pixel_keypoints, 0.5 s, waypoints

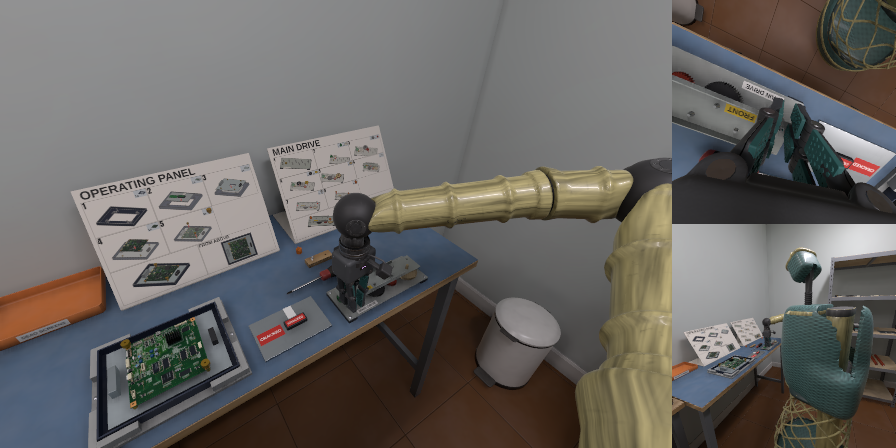R 37 173 706, 0 82 58, -76 37 -53, 13. Base. Head -20 35. Camera 605, 0 -81 -58

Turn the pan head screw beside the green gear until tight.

R518551504518604500514612506 B500500500
